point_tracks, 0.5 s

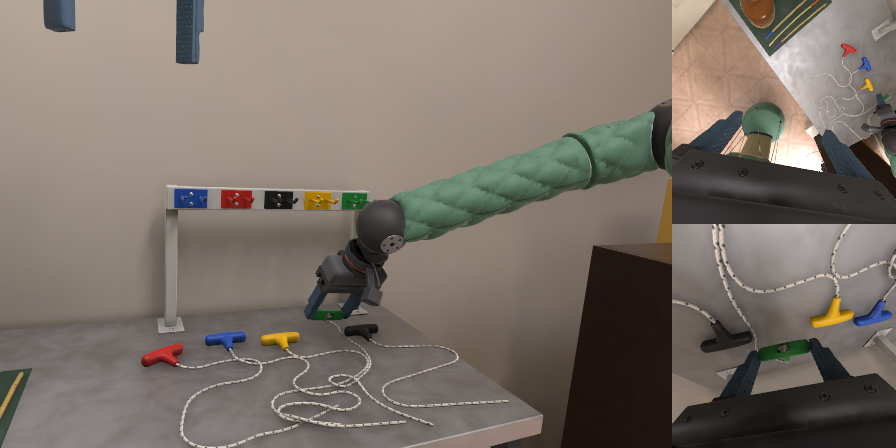R -14 160 854, -43 74 51, -83 -10 -55, 69. L -163 -152 373, -7 98 16, 44 -11 89, 110. Camera 1172, 7 -98 -16
0: (357.3, 264.3, 0.793)
1: (347.4, 309.9, 0.879)
2: (306.7, 310.1, 0.830)
10: (131.5, -133.1, 0.354)
11: (190.3, 50.3, 0.431)
12: (52.0, 9.0, 0.315)

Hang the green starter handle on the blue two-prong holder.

0: (364.3, 255.2, 0.747)
1: (352.8, 309.7, 0.821)
2: (311.7, 296.1, 0.801)
10: (130.8, -131.0, 0.355)
11: (189.7, 51.4, 0.432)
12: (51.7, 10.9, 0.317)
